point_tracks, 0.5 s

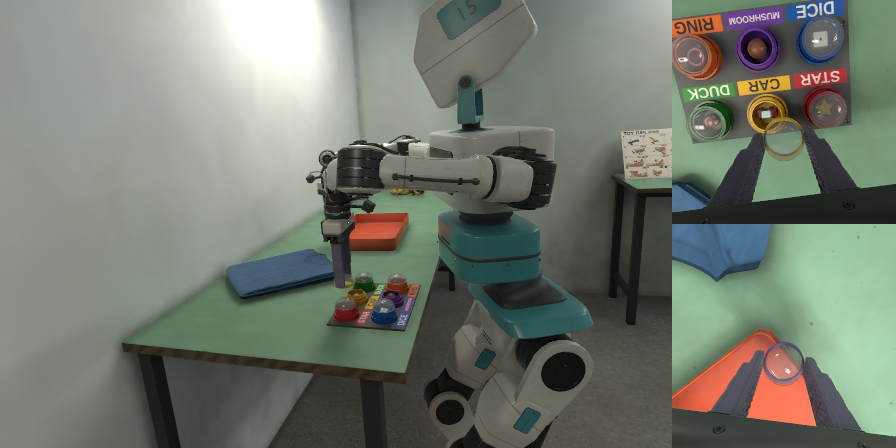R -11 5 1658, 8 97 25, -47 -18 86, 51. L 20 143 1124, 8 97 23, -29 25 -92, 51. Base. Camera 485, -9 -97 -24
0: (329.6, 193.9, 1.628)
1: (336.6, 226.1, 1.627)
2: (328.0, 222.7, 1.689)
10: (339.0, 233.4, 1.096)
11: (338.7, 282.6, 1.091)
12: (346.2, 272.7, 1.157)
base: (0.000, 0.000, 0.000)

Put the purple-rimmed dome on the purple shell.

0: (335.0, 195.3, 1.587)
1: (342.6, 227.9, 1.590)
2: (333.2, 225.4, 1.640)
10: (350.0, 238.1, 1.113)
11: (350.5, 285.9, 1.112)
12: (356.5, 277.1, 1.170)
